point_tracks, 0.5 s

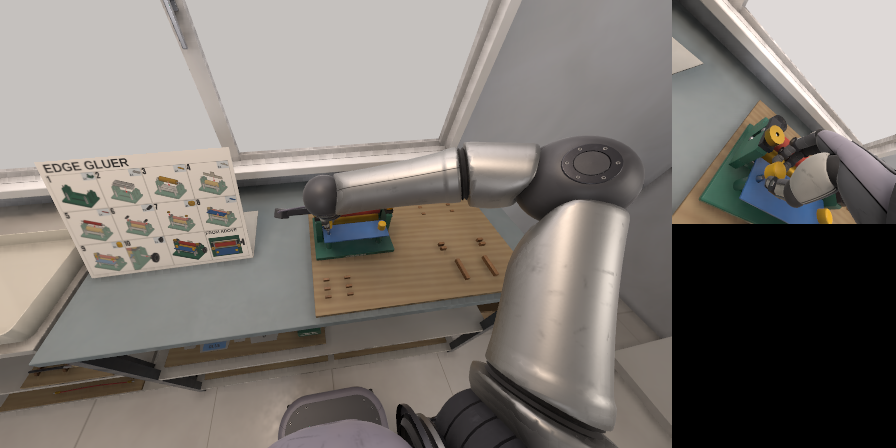R -20 -2 564, 0 66 75, 13 -75 65, 13, tips 13 27 104, 20 53 105, 5 52 105, -9 36 47. Base. Head -8 49. Camera 1330, 0 -66 -75
0: (325.8, 184.6, 0.474)
1: (326.3, 227.1, 0.553)
2: (328.2, 217.4, 0.575)
3: (0.013, 0.027, 0.104)
4: (0.020, 0.053, 0.105)
5: (0.005, 0.052, 0.105)
6: (-0.009, 0.036, 0.047)
base: (0.000, 0.000, 0.000)
head: (-0.148, 0.849)

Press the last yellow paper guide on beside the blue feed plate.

0: (326.6, 192.2, 0.487)
1: (326.9, 230.5, 0.571)
2: (328.1, 224.6, 0.584)
3: (0.014, 0.040, 0.099)
4: (0.018, 0.045, 0.102)
5: (0.004, 0.046, 0.102)
6: (-0.009, 0.035, 0.047)
